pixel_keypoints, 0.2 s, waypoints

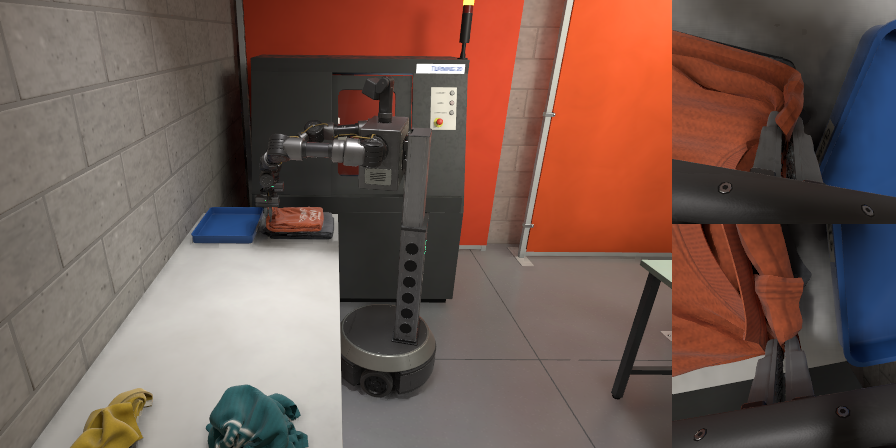R -336 -109 2425, -2 92 38, -100 -2 -1, 5. L -333 -24 2230, -1 92 39, -100 -1 -1, 6. Base. Camera 934, 1 -92 -39

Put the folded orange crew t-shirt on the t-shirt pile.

R437437500438468500437468500 L431457500432491500434491500 B499500500
